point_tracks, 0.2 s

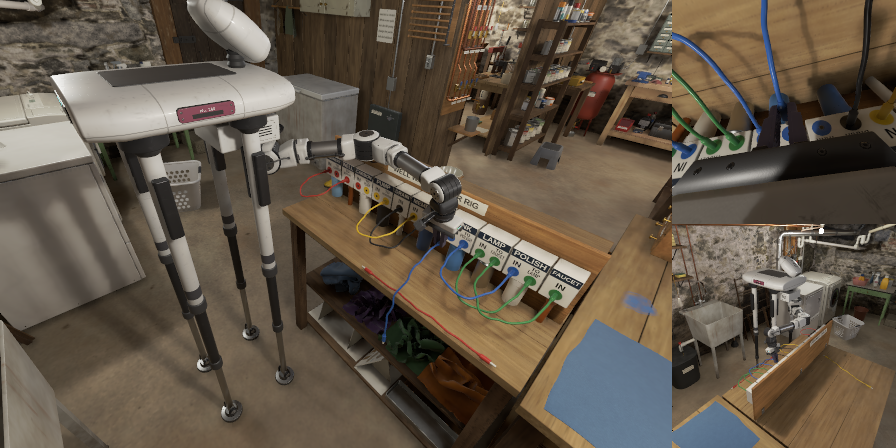R 330 55 992, 17 67 72, -66 -46 59, 11. Base. Camera 1625, 4 -81 -59
0: (441.4, 214.1, 0.906)
1: (443.0, 242.7, 0.983)
2: (434.5, 237.8, 1.002)
base: (0.000, 0.000, 0.000)

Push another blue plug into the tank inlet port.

0: (443.7, 214.9, 0.916)
1: (443.6, 242.3, 0.996)
2: (438.2, 239.2, 1.008)
